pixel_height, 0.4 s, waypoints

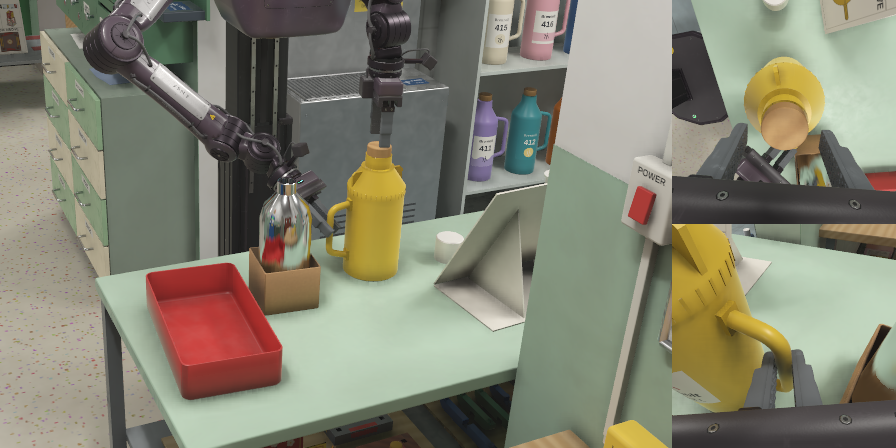R 32 812 1683, 70 55 -46, -56 1 -83, 13. L 119 627 1729, 0 100 0, 19 0 -98, 66. Base. Camera 924, 2 43 90, 100 -5 0

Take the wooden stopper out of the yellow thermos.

R329227112499500500487 L378145272500500500500 B500500500
